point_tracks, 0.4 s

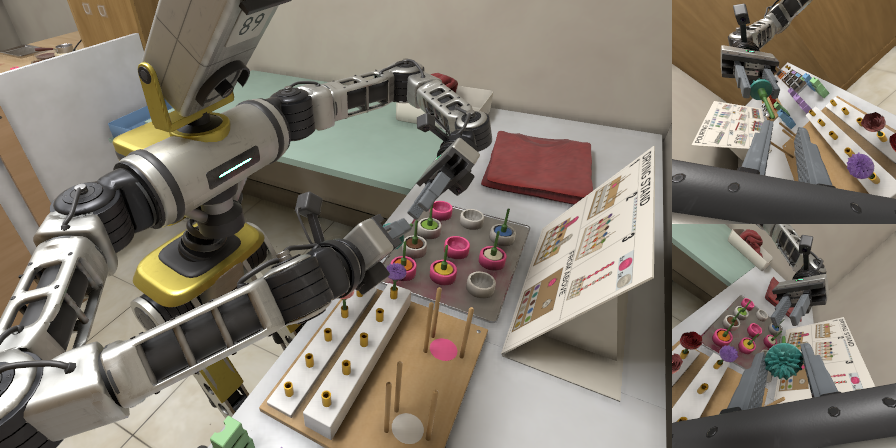R 80 18 637, 58 -25 78, 57 -57 -60, 38. L 140 -28 726, -56 69 -46, -30 35 89, 26. Base. Camera 1489, -4 -80 -60
0: (343.4, 261.8, 0.544)
1: (377.5, 246.3, 0.655)
2: (403.4, 224.1, 0.620)
10: (451.8, 160.3, 0.781)
11: (413.5, 211.0, 0.746)
12: (426.7, 200.2, 0.705)
base: (0.000, 0.000, 0.000)

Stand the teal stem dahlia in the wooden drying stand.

0: (350.0, 230.4, 0.549)
1: (375.0, 243.6, 0.663)
2: (402.4, 222.5, 0.642)
10: (447.4, 149.1, 0.802)
11: (414.0, 206.9, 0.798)
12: (423.3, 201.6, 0.753)
